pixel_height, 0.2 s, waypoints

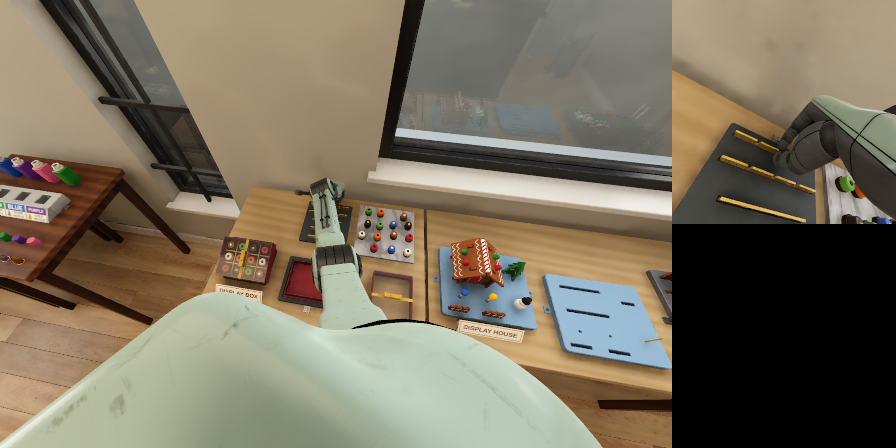R -23 883 694, 0 100 1, 32 -1 95, 0, tips 19 44 149, 22 70 150, 8 52 90, -13 48 80. Base. Head 44 56. Camera 915, 0 83 56, 100 0 0

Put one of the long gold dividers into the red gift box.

Rt500505500i501494500m500500500r500500500 B500500500 E499500
